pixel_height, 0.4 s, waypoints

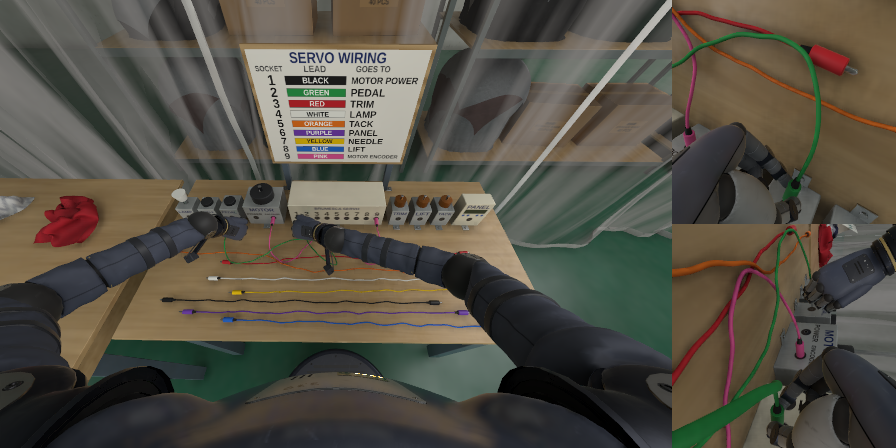R -105 653 456, -2 66 75, -100 -5 2, 3, tips 14 33 124, 16 58 126, 6 44 66, -10 42 59, -21 41 53. L -376 654 460, -50 51 70, -72 -70 0, 2, tips 14 -34 124, 16 -58 125, 6 -44 67, -10 -41 60, -21 -40 54. Base. Head 0 54. Camera 698, 0 81 58, 100 0 0

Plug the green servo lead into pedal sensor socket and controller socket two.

R305225045506501500498t501506499i501494499m500500500r500500499l500500500 L230224045500498500498t501495499i501506498m500500500r500500500l500501500 B500500500
